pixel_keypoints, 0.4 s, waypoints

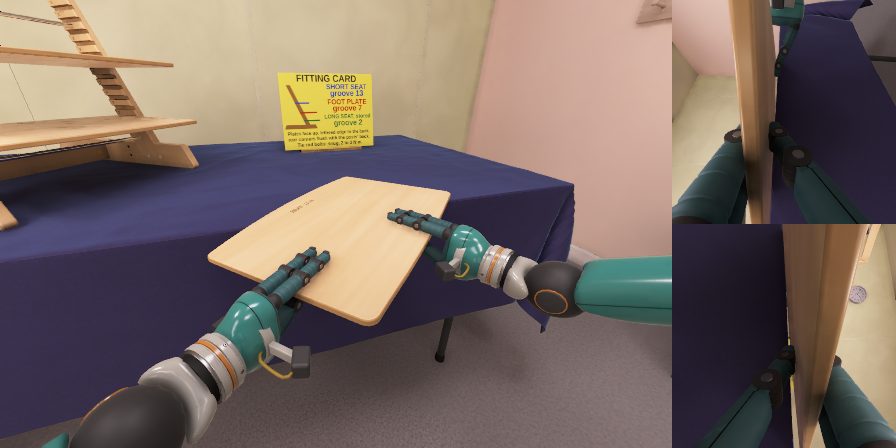R 123 13 511, -70 -30 64, -1 -90 -43, 3, tips 0 7 150, 12 26 158, -12 27 158. L -35 81 393, 51 -35 79, -1 91 42, 5, tips 0 -11 148, 12 -33 158, -12 -33 158. Base. Head -12 26. Camera 231, 0 -90 -44

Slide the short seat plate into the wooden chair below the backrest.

R631546497564514494565502498t500553451i500443478m500446481 L411666497475588493474570497t500456465i500535495m500535494
